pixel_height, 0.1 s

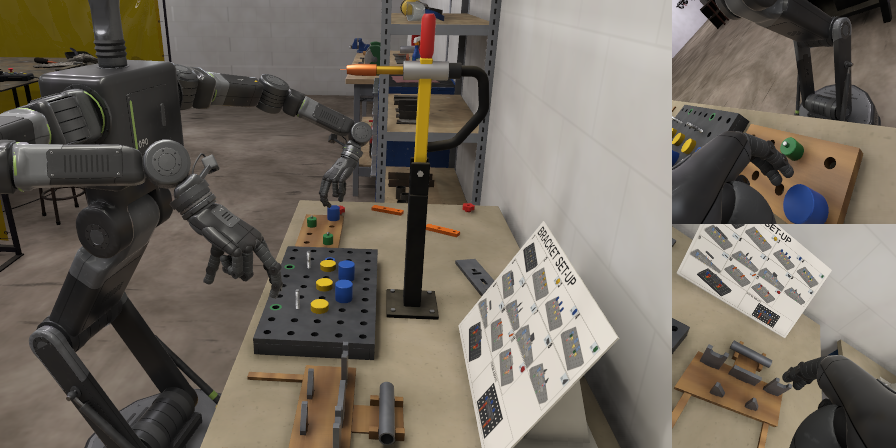R -153 448 820, 0 100 0, 96 0 -28, 96, tips 15 -12 123, 24 105 124, 6 106 125, -10 40 66, -22 39 60. L -6 627 1688, 0 100 0, 68 0 73, 46, tips 15 -16 125, 24 -77 126, 7 -77 126, -10 -40 66, -22 -39 59. Base. Camera 670, 0 39 92, 100 0 0

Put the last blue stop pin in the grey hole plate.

R241281222t500500500i499500500m500500500r500500500l500500500 L333203032500500500501t500500500i500499500m500499500l500500500
